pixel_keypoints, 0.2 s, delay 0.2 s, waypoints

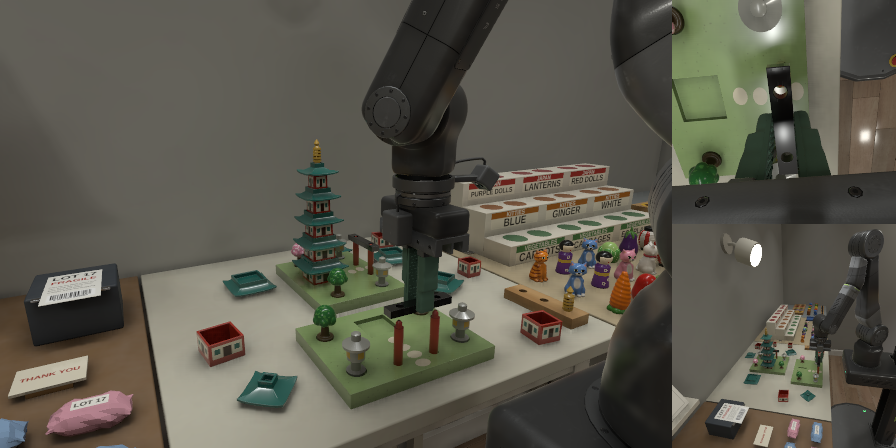R 102 91 534, 1 96 26, 44 23 -87, 15. Base. Camera 333, -2 -96 -26

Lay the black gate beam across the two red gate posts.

R584489510569616519592640499 B500501500
